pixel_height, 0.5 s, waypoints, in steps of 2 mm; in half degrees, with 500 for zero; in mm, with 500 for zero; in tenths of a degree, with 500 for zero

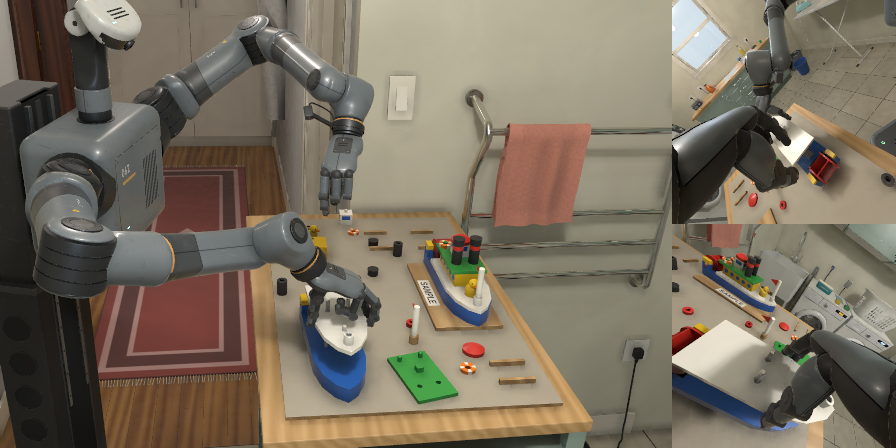R 36 718 1131, 1 99 13, 99 -3 15, 90, tips 16 -5 124, 29 102 125, 6 101 125, -14 43 56. L 16 580 1330, 1 100 0, 16 0 99, 19, tips 16 -22 124, 26 -71 125, 6 -44 75, -13 -40 66. Base. Camera 1711, 2 42 91, 100 -4 0

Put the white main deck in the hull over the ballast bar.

R338342468499500500486t503533501i499488502m499483500r500499500 L332203566501502499501t500501500i500500500m500500500r500500500 B500500500
